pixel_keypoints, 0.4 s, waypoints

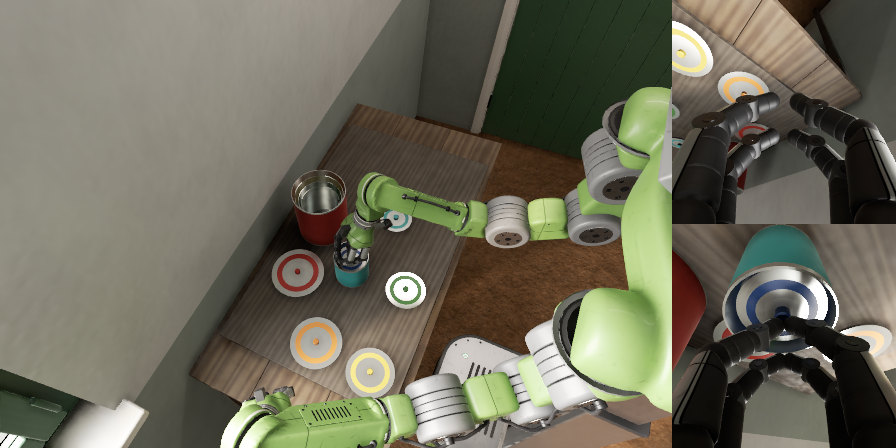R 26 86 1179, -28 63 72, 38 77 -52, 0, tips 18 -7 146, 18 8 147, -18 5 145, -18 -5 145. L -125 358 878, -4 20 98, -96 26 -9, 8, tips 18 12 146, 18 -12 147, -18 -11 146, -18 11 146. Base. Camera 1167, -6 -54 -84

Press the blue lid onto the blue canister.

R523506503507542503510551503t501523486i500467478m500472481r500528481 L430788499429771499445764500t500500500i500499500m500500500r500500500 B500500500
